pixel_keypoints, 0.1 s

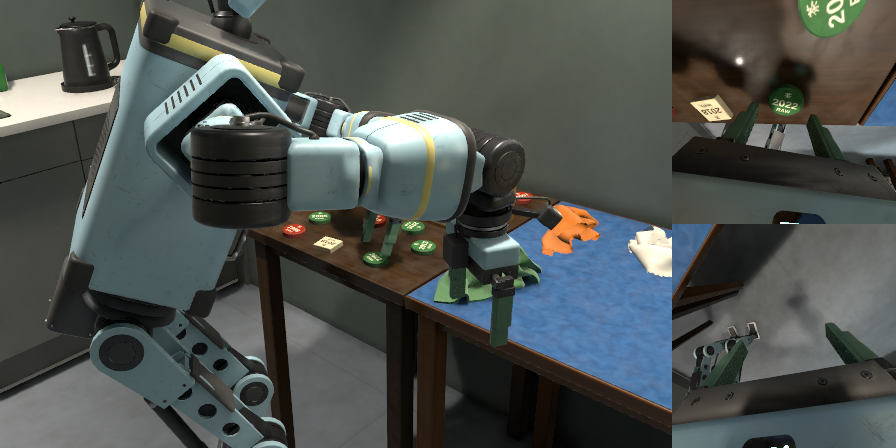R 185 115 893, 4 91 42, 27 39 -88, 110. L 85 40 1428, -23 93 27, 49 35 -80, 68. Base. Camera 1442, -4 -91 -42

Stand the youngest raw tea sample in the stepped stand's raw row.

L554451502 B500500500
